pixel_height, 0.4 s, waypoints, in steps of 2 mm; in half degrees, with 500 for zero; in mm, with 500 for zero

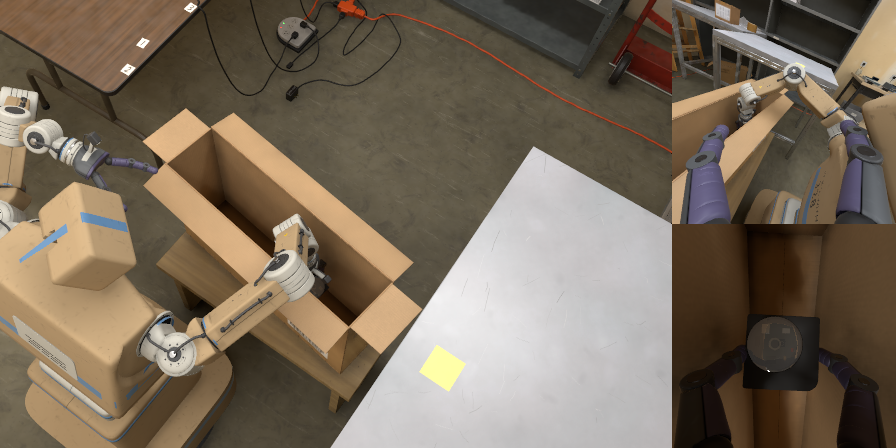R 6 1876 761, 7 99 -10, -68 -3 -73, 75, tips 0 -48 146, 0 43 146. L -388 1404 802, 88 27 -39, -28 -37 -89, 126, tips 0 75 146, 0 -74 147. Camera 2411, 4 89 46, 100 -5 0

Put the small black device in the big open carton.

R303299232500502501485t500534494i500453485 L136187504
